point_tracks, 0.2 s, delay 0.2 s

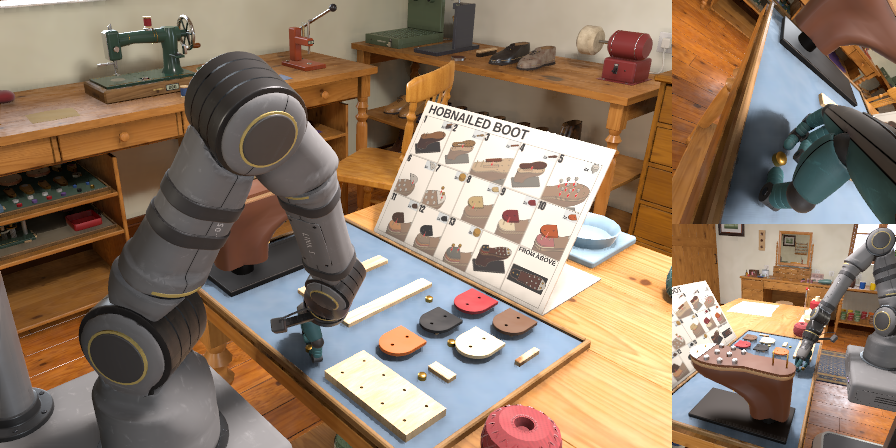R -39 198 981, 1 90 43, -26 -42 87, 14, tips 14 21 90, 14 58 91, 5 36 63. Base. Camera 609, -1 -90 -43
0: (308.3, 283.8, 0.929)
1: (312.7, 356.6, 0.966)
2: (307.9, 343.9, 0.996)
3: (0.014, 0.021, 0.090)
4: (0.014, 0.058, 0.091)
5: (0.005, 0.036, 0.063)
base: (0.000, 0.000, 0.000)

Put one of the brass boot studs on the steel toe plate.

0: (308.5, 285.1, 0.930)
1: (312.5, 356.6, 0.970)
2: (308.6, 346.3, 0.993)
3: (0.014, 0.026, 0.090)
4: (0.014, 0.054, 0.092)
5: (0.005, 0.037, 0.062)
